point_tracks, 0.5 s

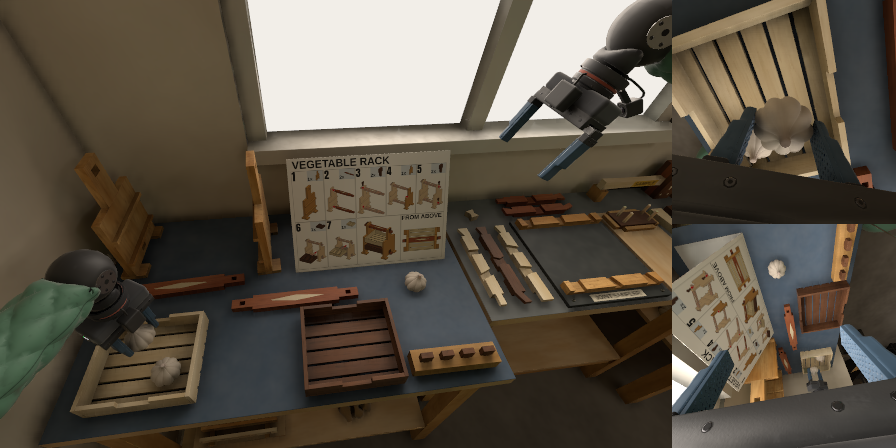R 337 -127 558, -45 67 58, 19 71 -68, 110. L -400 228 641, -2 70 72, 38 -66 65, 56. Camera 711, 2 -69 -72
0: (588.1, 88.9, 0.488)
1: (505.3, 132.3, 0.602)
2: (549.3, 173.7, 0.514)
10: (109.7, 305.2, 0.555)
11: (152.8, 319.2, 0.666)
12: (123.5, 352.3, 0.617)

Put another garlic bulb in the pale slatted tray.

0: (588.2, 88.9, 0.488)
1: (505.3, 132.3, 0.602)
2: (549.3, 173.7, 0.514)
10: (122.3, 317.4, 0.587)
11: (159.6, 330.6, 0.695)
12: (136.1, 358.5, 0.652)
